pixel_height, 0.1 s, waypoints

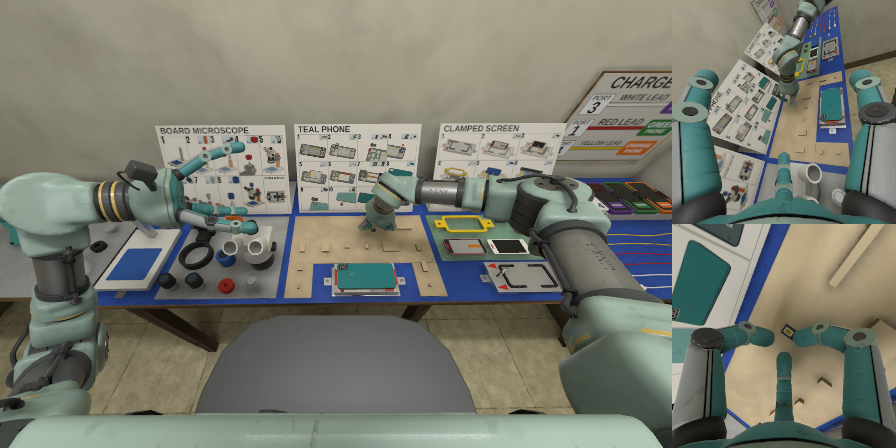R 131 572 502, -1 93 37, 1 37 -93, 24, tips 0 -20 133, 17 10 133, -17 10 132. L -168 269 301, 90 26 36, 38 -3 -92, 142, tips 0 82 147, 71 -41 147, -71 -41 147. Base. Head 0 49. Camera 600, 0 75 66, 100 0 0

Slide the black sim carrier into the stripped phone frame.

R373225012500499500499t500500500i500500500m500499499 L241195332500500500500 B500500500 E499499
